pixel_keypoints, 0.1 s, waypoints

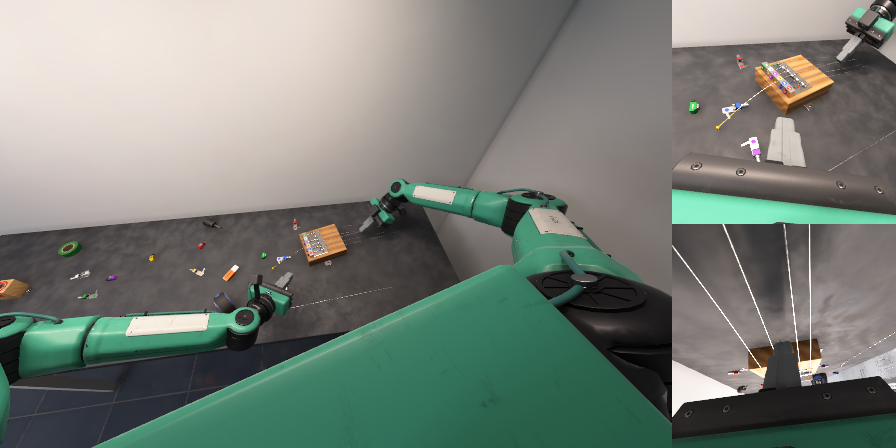R 108 20 888, -61 66 44, 37 73 -58, 0. L -147 165 693, 31 -36 88, 93 28 -22, 0. Base. Head -22 51. Camera 760, 0 -62 -78

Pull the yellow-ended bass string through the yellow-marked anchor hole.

R560473532538500527540506527 L429616501455579500449576500 B500499501 E502499
